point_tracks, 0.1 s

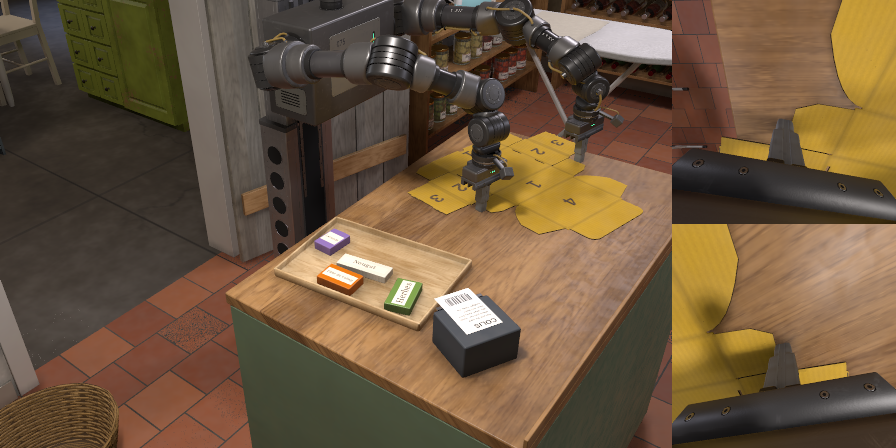R 360 -44 1724, 3 84 54, -79 35 -50, 0. L 671 -183 1918, 5 84 55, -79 37 -49, 0. Base. Camera 920, -4 -84 -54
0: (484.4, 162.1, 1.660)
1: (482.8, 203.8, 1.729)
2: (477.3, 206.5, 1.719)
10: (584.5, 116.6, 1.853)
11: (576.0, 157.8, 1.913)
12: (580.5, 155.5, 1.923)
base: (0.000, 0.000, 0.000)

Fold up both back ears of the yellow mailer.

0: (487.2, 171.5, 1.623)
1: (485.7, 213.4, 1.693)
2: (480.7, 216.6, 1.682)
10: (575.7, 120.0, 1.838)
11: (567.1, 161.7, 1.897)
12: (571.1, 159.2, 1.908)
